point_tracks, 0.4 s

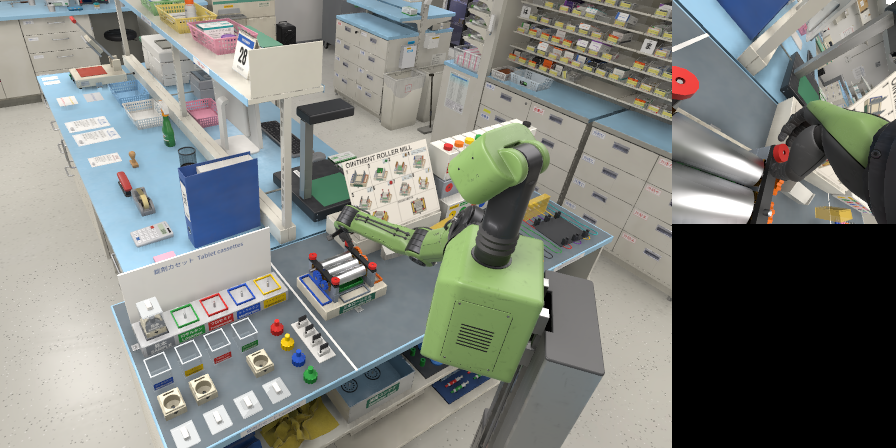R 43 64 1745, 28 68 67, -39 -56 73, 36, tips 15 21 125, 23 73 125, 6 73 125, -10 40 66. Base. Camera 1209, 5 -81 -58
0: (337.8, 217.8, 1.664)
1: (350.2, 245.6, 1.724)
2: (343.8, 236.4, 1.765)
3: (0.015, 0.021, 0.125)
4: (0.023, 0.073, 0.125)
5: (0.006, 0.073, 0.125)
6: (-0.010, 0.040, 0.066)
base: (0.000, 0.000, 0.000)

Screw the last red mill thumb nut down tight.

0: (337.6, 217.8, 1.664)
1: (349.2, 244.2, 1.731)
2: (344.6, 237.7, 1.760)
3: (0.015, 0.033, 0.125)
4: (0.023, 0.061, 0.125)
5: (0.006, 0.061, 0.125)
